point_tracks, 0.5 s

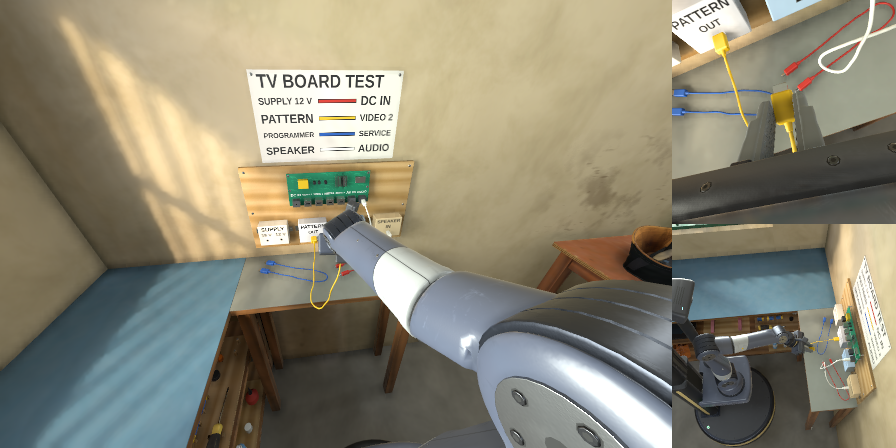R 12 72 630, -3 25 97, 100 -1 3, 20. Base. Head -8 32. Camera 1358, 0 -85 -53
0: (341.7, 241.4, 0.514)
1: (332.3, 248.8, 0.629)
2: (346.4, 248.6, 0.631)
base: (0.000, 0.000, 0.000)
head: (-0.138, 0.558)

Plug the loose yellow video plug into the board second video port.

0: (339.7, 202.9, 0.563)
1: (332.4, 216.2, 0.678)
2: (339.0, 215.9, 0.680)
